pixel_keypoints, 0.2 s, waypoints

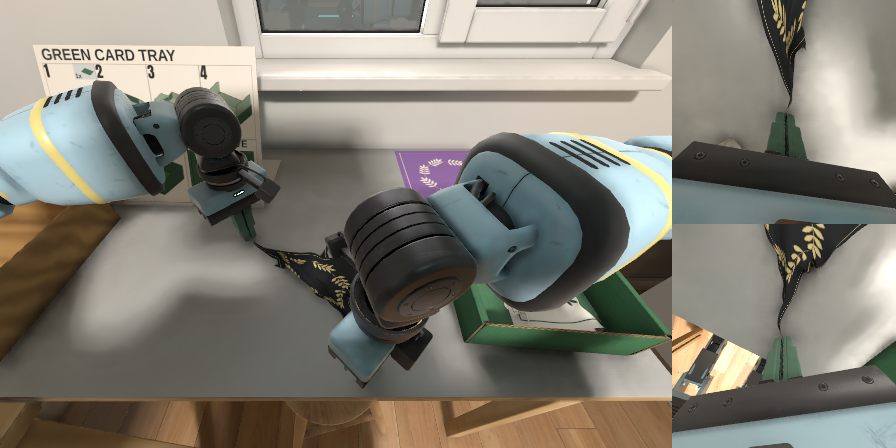R 47 165 328, 0 69 72, 70 -51 49, 2. L -165 15 476, 0 70 72, -70 51 -50, 2. Base. Head 0 46. Camera 1152, 0 -70 -72

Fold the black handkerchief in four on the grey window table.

R548625500528703492544675507 L392432500405516497417505503 B500500500
